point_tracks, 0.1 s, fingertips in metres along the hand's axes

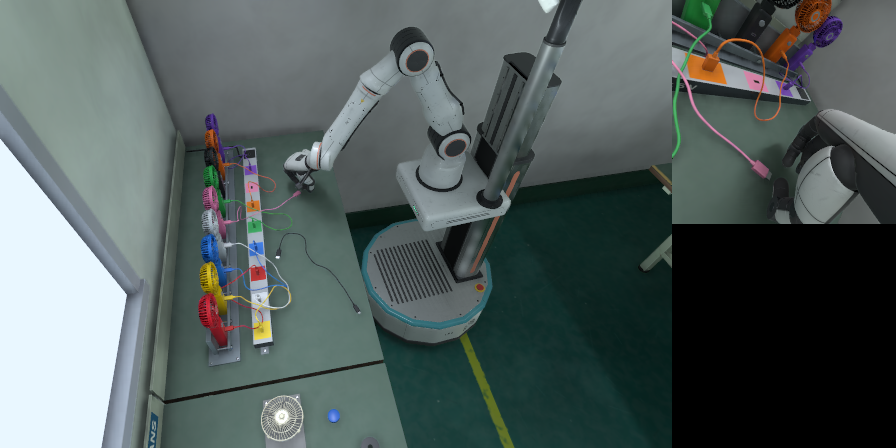R -133 -151 1574, 9 49 87, -75 -54 39, 8, tips 25 45 155, 25 88 157, 9 62 105, -14 57 94, -30 55 85. Base. Camera 1137, -1 -64 -77
0: (295.6, 165.6, 1.470)
1: (303.7, 186.3, 1.568)
2: (298.5, 182.7, 1.579)
3 thumb: (0.025, 0.045, 0.155)
4 index: (0.025, 0.088, 0.157)
5 middle: (0.009, 0.062, 0.105)
6 ring: (-0.014, 0.057, 0.094)
7 little: (-0.030, 0.055, 0.085)
base: (0.000, 0.000, 0.000)

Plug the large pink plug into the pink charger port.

0: (295.0, 166.4, 1.469)
1: (302.9, 187.1, 1.568)
2: (297.8, 183.5, 1.579)
5 middle: (0.009, 0.061, 0.106)
6 ring: (-0.014, 0.057, 0.095)
